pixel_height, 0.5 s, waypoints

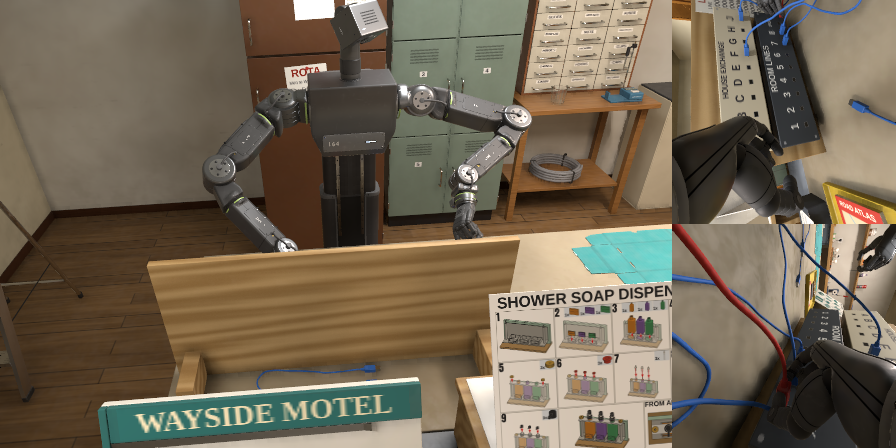R -70 949 1014, 6 69 -72, 100 -1 7, 4, tips 15 27 91, 15 50 92, 6 38 52, -8 36 47, -18 35 43. L 358 831 1152, 51 69 -52, 72 0 69, 16, tips 14 -19 91, 14 -59 91, 5 -37 63, -8 -34 55, -18 -33 50. Base. Camera 1019, -2 54 84, 100 4 0

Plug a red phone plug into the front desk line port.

R322315069498500500496t502522486i505480485m500499501r500500500l500499501 L474245188500500500501t500500500i499500500m500500499r500500500l501500499 B500500500
